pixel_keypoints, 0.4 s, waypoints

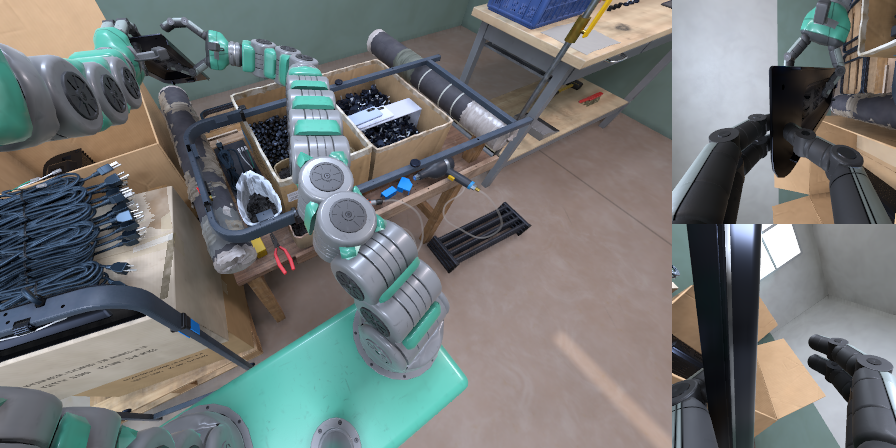R -440 -481 722, -96 -1 -28, 13 -90 -42, 70, tips 0 -54 145, 12 33 147, -12 33 147. L -417 -372 557, -27 -71 65, 3 67 74, 0, tips 0 7 144, 12 -7 146, -12 -6 146. Camera 1478, 0 -55 -84

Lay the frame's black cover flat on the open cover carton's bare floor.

R391246506346273516341192497t500487501i500520500m500521500 L284257499301237498295220498t500466474i500531480m500532479
